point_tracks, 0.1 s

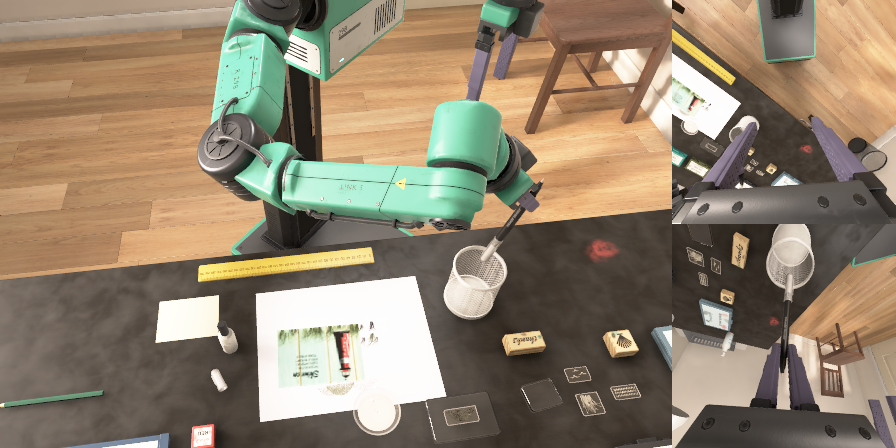R 258 -35 693, 57 23 79, -48 -69 54, 10. L 224 -207 757, 1 61 79, 61 -63 48, 80. Camera 763, -1 -61 -79
0: (496.9, 170.3, 0.598)
1: (532.2, 204.9, 0.685)
2: (517.0, 190.2, 0.701)
10: (506.9, 7.4, 0.663)
11: (501.1, 67.6, 0.782)
12: (469.5, 100.9, 0.733)

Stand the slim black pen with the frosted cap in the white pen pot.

0: (495.4, 173.7, 0.601)
1: (530.1, 206.9, 0.688)
2: (516.4, 193.6, 0.703)
10: (507.0, 7.2, 0.663)
11: (501.2, 67.6, 0.782)
12: (469.7, 100.8, 0.733)
